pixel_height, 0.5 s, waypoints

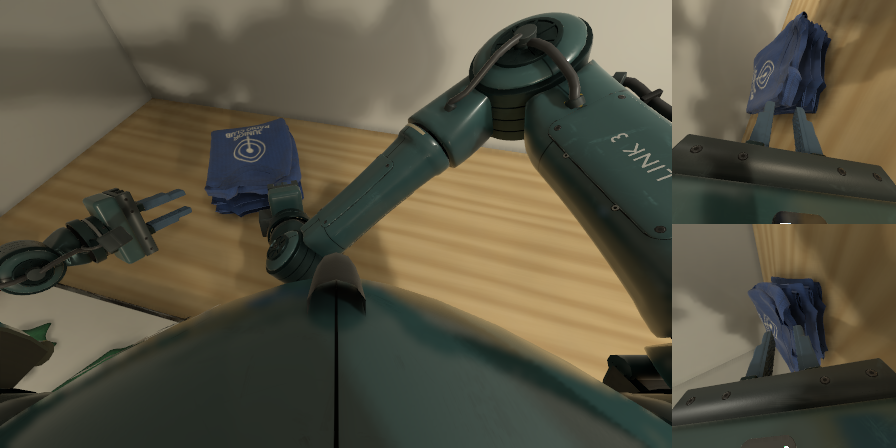R -100 369 330, -25 40 88, 6 91 -40, 25. L -296 370 314, 50 33 80, 7 91 -41, 25. Base. Head 0 54. Camera 479, 0 81 58, 100 0 0

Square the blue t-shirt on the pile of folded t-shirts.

R298190124500500500517 L160211121500500500516 B500500500
